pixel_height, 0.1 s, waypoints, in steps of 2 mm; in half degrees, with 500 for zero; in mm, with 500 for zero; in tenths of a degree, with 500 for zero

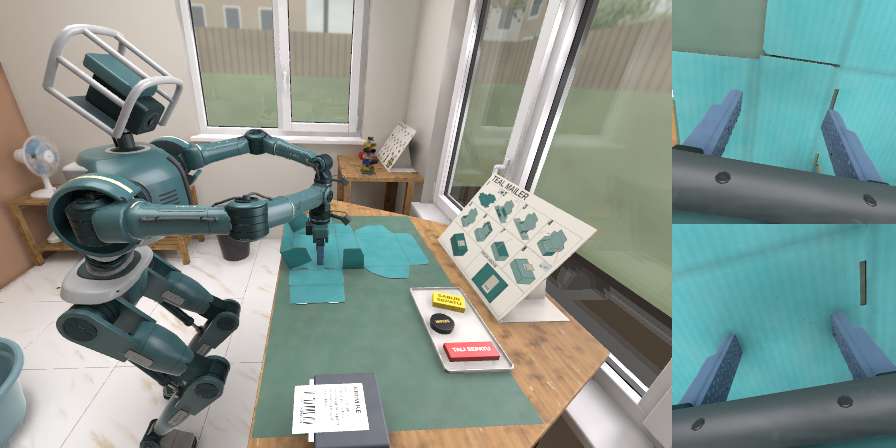R -35 534 853, 0 100 0, 9 0 -100, 79. L -26 502 1077, 6 100 -6, 1 -6 -100, 70. Base. Camera 1329, 1 44 90, 100 -3 0

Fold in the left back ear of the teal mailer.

R319256390499500501501 L330217410500501505500 B500500500
